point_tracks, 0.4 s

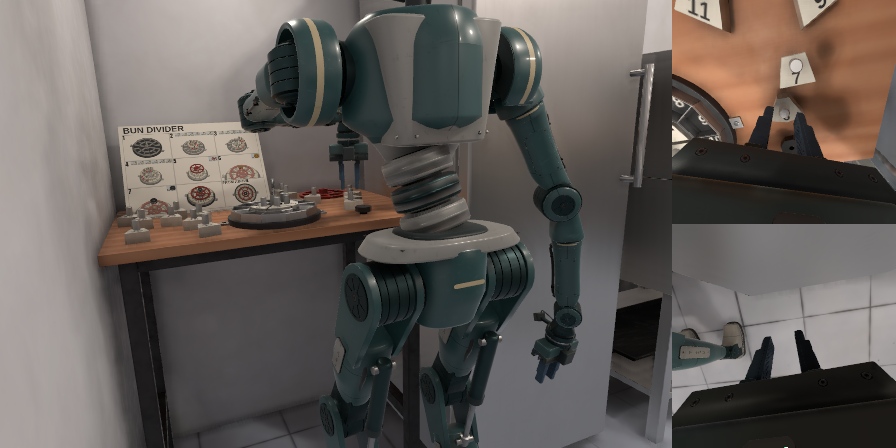R 563 408 1210, -7 90 43, 90 -13 41, 30. L 41 -114 1321, 4 97 22, 100 -3 -5, 30. Base. Camera 1131, -4 -97 -22
0: (556.7, 339.4, 1.159)
1: (537.6, 377.1, 1.200)
2: (550.9, 372.1, 1.220)
10: (347.5, 142.8, 1.294)
11: (357.3, 183.9, 1.319)
12: (340.4, 184.5, 1.322)
base: (0.000, 0.000, 0.000)

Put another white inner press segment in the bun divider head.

10: (347.8, 151.9, 1.299)
11: (354.1, 192.8, 1.325)
12: (344.3, 193.1, 1.326)
